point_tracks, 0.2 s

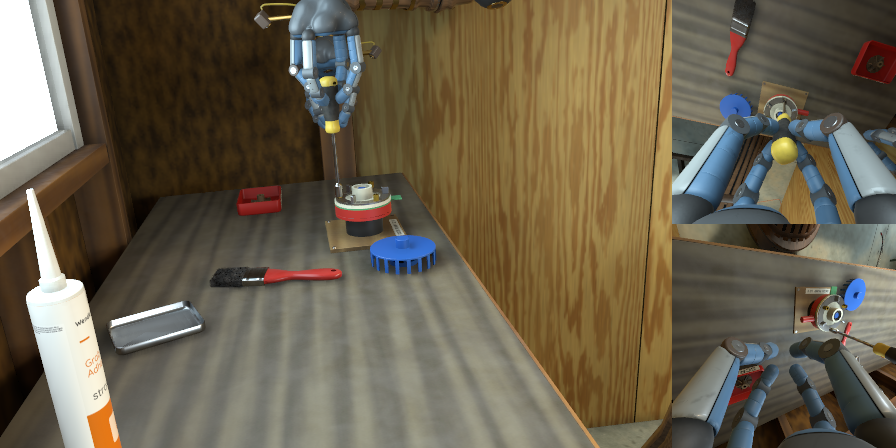R -5 -233 1418, 10 99 -11, -67 -1 -74, 30, tips 0 -25 179, 24 0 179, 0 25 179, -25 0 179. L -12 -239 1189, 9 94 32, -89 -7 46, 25, tips 0 23 177, 23 1 178, -1 -21 177, -24 1 178. Base. Camera 1383, -9 -94 -32
0: (327.2, 65.2, 1.432)
1: (340.4, 118.9, 1.437)
2: (325.1, 115.9, 1.400)
3: (0.000, -0.025, 0.179)
4: (0.024, 0.000, 0.179)
5: (0.000, 0.025, 0.179)
6: (-0.025, 0.000, 0.179)
10: (322.5, 26.4, 1.151)
11: (318.2, 94.2, 1.200)
12: (339.4, 93.7, 1.179)
13: (0.000, 0.023, 0.177)
14: (0.023, 0.001, 0.178)
15: (-0.001, -0.021, 0.177)
16: (-0.024, 0.001, 0.178)
base: (0.000, 0.000, 0.000)

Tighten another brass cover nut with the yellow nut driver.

0: (327.2, 65.1, 1.432)
1: (340.4, 118.9, 1.437)
2: (325.1, 115.9, 1.400)
3: (0.000, -0.024, 0.179)
5: (0.000, 0.024, 0.179)
6: (-0.024, 0.000, 0.179)
10: (322.8, 26.4, 1.151)
11: (320.3, 93.5, 1.206)
12: (337.3, 94.4, 1.174)
13: (0.000, 0.024, 0.177)
14: (0.024, 0.001, 0.178)
15: (-0.001, -0.022, 0.177)
16: (-0.025, 0.001, 0.178)
